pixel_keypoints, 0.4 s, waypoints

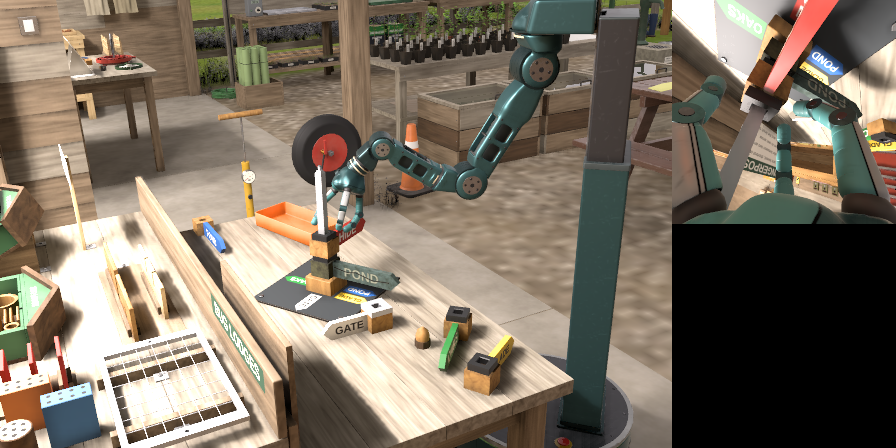R 10 4 1871, -23 97 -6, 84 16 -52, 65, tips 0 -80 153, 19 11 152, -19 11 153. Base. Camera 892, -5 -93 -38

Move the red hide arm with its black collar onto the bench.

R506465499486525498509533500t500499500i500500500m501500500 B500500500
